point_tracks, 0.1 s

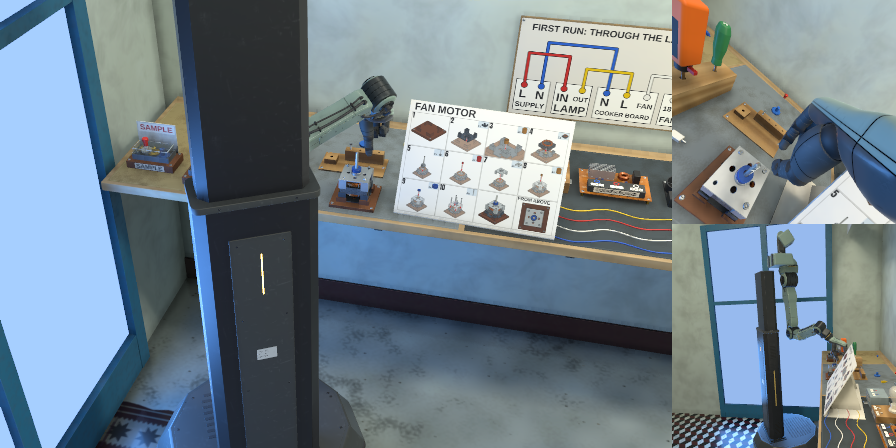R 90 -210 2078, -1 77 64, 10 -64 77, 8, tips 19 37 148, 21 75 150, 8 53 90, -13 48 80. Base. Camera 1183, 1 -81 -58
0: (370.3, 105.8, 2.001)
1: (368.1, 147.5, 2.067)
2: (368.8, 141.7, 2.088)
3: (0.019, 0.037, 0.148)
4: (0.021, 0.075, 0.150)
5: (0.008, 0.053, 0.090)
6: (-0.013, 0.048, 0.080)
base: (0.000, 0.000, 0.000)

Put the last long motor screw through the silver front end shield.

0: (365.3, 92.3, 2.024)
1: (363.0, 134.1, 2.090)
2: (364.9, 128.6, 2.111)
4: (0.020, 0.076, 0.150)
5: (0.007, 0.052, 0.090)
